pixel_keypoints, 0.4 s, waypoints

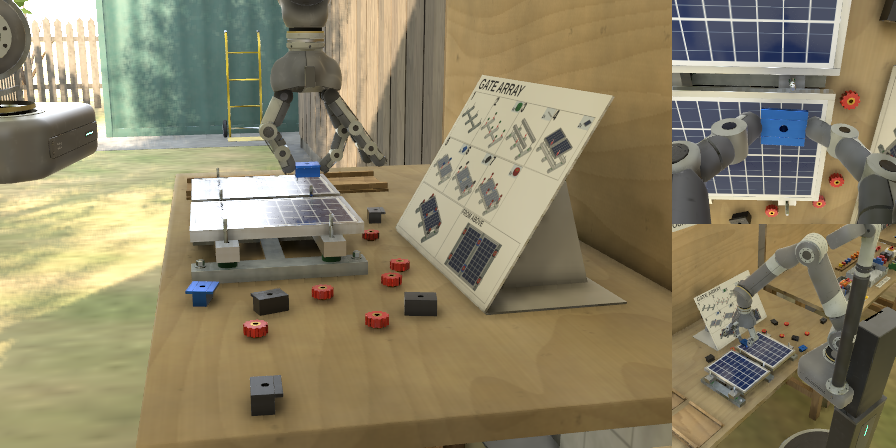R -47 -105 1272, 1 97 24, 99 -4 13, 36, tips 0 -31 176, 30 105 171, 0 28 178, -30 114 166. Base. Camera 348, -1 -97 -25

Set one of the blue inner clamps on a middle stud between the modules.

R473290518462399519487399518t500503499i500500500m500495499r500501499 B500500500
